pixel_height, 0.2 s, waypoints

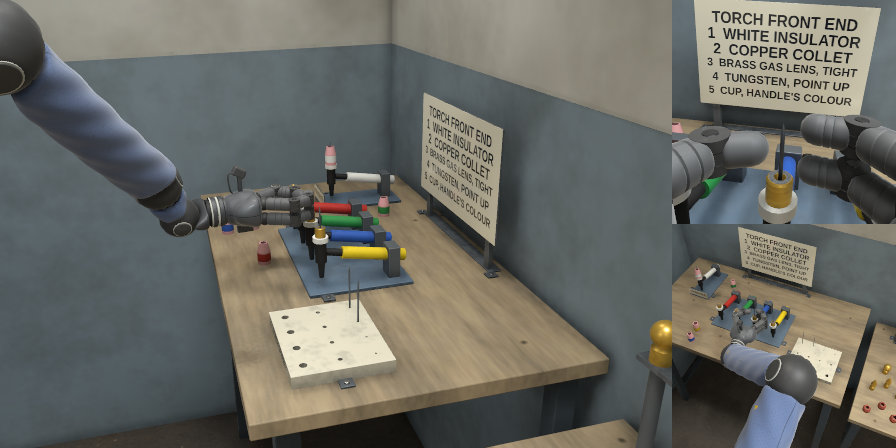R -65 452 1267, 94 0 35, 35 -1 -94, 19, tips 0 -22 158, 15 20 160, -15 20 160. Base. Camera 611, -1 37 93, 100 2 0

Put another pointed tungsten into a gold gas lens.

R304198160500500500499t500500500i500500500m500500500 B500500500
